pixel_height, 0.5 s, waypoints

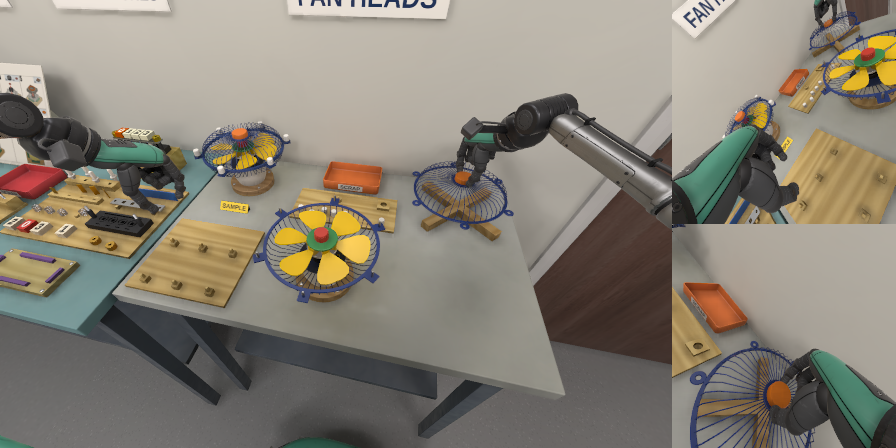R 293 389 532, 0 100 3, -11 -3 99, 20, tips 15 24 124, 16 73 125, 6 45 63, -10 41 56, -22 41 51. L -325 341 401, 0 100 0, -62 0 -78, 21, tips 15 -22 124, 15 -72 125, 6 -43 74, -10 -40 66, -22 -39 59. Base. Head 13 42. Camera 513, -1 72 70, 100 1 0

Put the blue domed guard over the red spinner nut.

R442165183500500500485t501514497i501486497m500500500r500502499l501499500 L164198172500501500501t500500500i500500500m499500500r500500499l500500500 B500500500
